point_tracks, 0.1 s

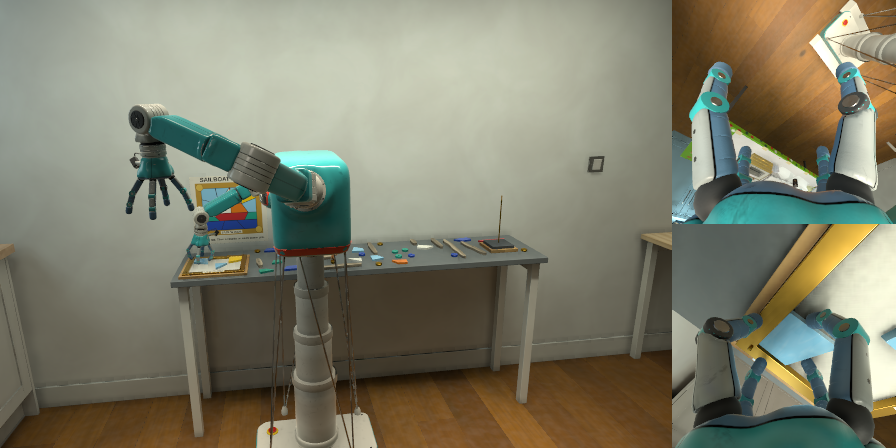R -631 158 2202, -12 91 39, 6 40 -91, 65, tips 0 -39 123, 39 0 123, 0 39 123, -40 0 123. L -430 -39 1156, 2 97 26, -13 -26 96, 126, tips 0 73 123, 73 0 123, 0 -73 123, -73 0 123. Base. Camera 738, -2 -97 -26
0: (199.6, 233.7, 2.155)
1: (201.3, 252.8, 2.241)
2: (197.6, 261.3, 2.163)
3: (0.000, -0.039, 0.123)
4: (0.039, 0.000, 0.123)
5: (0.000, 0.039, 0.123)
6: (-0.040, 0.000, 0.123)
10: (153.3, 158.0, 1.124)
11: (165.7, 200.9, 1.226)
12: (151.9, 214.2, 1.086)
13: (0.000, 0.073, 0.123)
14: (0.073, 0.000, 0.123)
15: (0.000, -0.073, 0.123)
16: (-0.073, 0.000, 0.123)
base: (0.000, 0.000, 0.000)

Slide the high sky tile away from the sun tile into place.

0: (199.5, 233.7, 2.155)
1: (201.1, 252.9, 2.241)
2: (197.4, 261.3, 2.163)
4: (0.038, 0.000, 0.123)
10: (153.3, 158.0, 1.124)
11: (165.7, 200.9, 1.226)
12: (151.8, 214.3, 1.086)
